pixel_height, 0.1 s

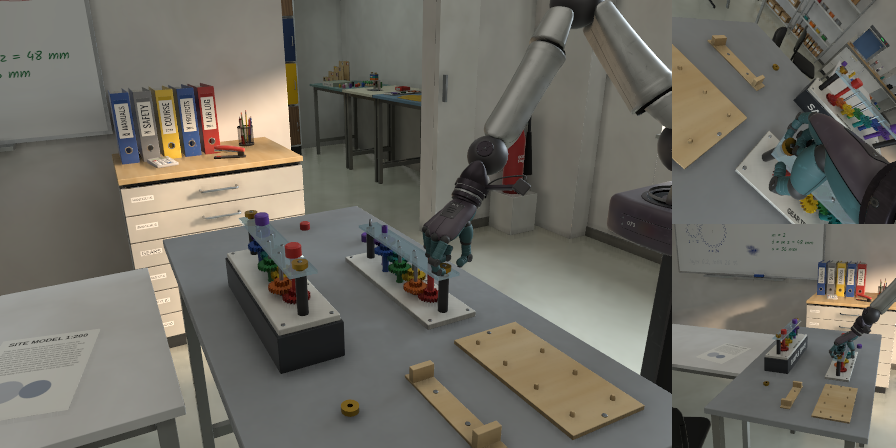R 205 439 932, 1 100 0, -80 1 -59, 21, tips 18 24 106, 20 76 108, 6 44 74, -10 40 66, -21 39 60. Base. Camera 532, -1 34 94, 100 4 0

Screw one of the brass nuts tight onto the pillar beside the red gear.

R430272093500504501498t499499501i497495499m500500500r500500500l500500500 B500499497
